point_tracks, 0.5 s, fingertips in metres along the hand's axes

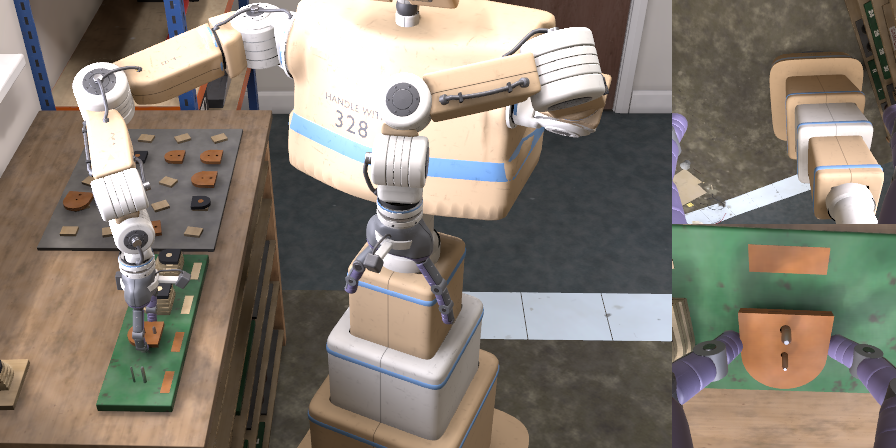R -337 192 1696, -1 79 61, -5 61 -79, 54, tips 0 -35 146, 0 35 147. L 88 106 1328, 3 79 61, -89 -26 38, 126, tips 0 75 146, 0 -74 147. Base. Camera 2022, -3 -79 -61
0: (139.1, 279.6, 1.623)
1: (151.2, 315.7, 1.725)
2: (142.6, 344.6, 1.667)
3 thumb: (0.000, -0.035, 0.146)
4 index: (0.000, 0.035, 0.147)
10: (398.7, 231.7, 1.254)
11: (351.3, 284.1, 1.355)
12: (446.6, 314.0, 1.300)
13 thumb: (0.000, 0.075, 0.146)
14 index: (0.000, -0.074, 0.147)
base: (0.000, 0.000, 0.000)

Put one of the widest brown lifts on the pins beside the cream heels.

0: (140.5, 284.4, 1.630)
1: (152.9, 318.4, 1.736)
2: (143.3, 351.1, 1.671)
3 thumb: (0.000, -0.040, 0.146)
4 index: (0.000, 0.041, 0.147)
10: (398.7, 231.6, 1.254)
11: (351.4, 284.1, 1.355)
12: (446.7, 313.9, 1.300)
